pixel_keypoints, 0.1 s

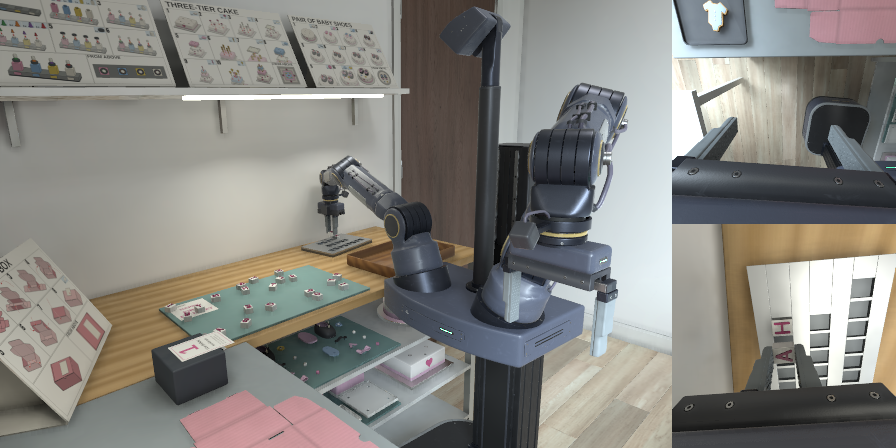R -17 29 1945, 4 97 23, 76 12 -63, 25. L 285 137 613, 4 97 24, -56 -17 81, 110. Base. Camera 1339, -4 -97 -23

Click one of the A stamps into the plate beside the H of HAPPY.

R494467501493509497497510505 L720522500 B500500500
